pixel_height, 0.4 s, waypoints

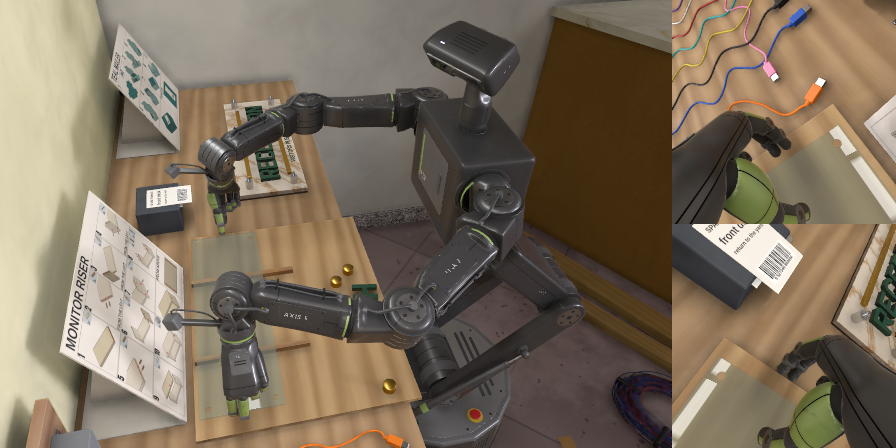R -273 912 1065, 8 94 -34, -20 35 91, 60, tips 15 9 124, 24 84 126, 6 84 125, -10 40 66, -21 39 60. L -171 912 596, -8 94 34, -20 -35 91, 60, tips 15 -9 125, 24 -84 125, 7 -84 126, -10 -40 66, -21 -39 59. Base. Camera 984, 1 65 76, 100 -1 0

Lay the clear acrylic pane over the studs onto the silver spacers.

R223237037500500500499t500500500i500500500m500500500r500500500l500500500 L240397036500499500499t500500500i500500500r500500500l500500500 B500500500
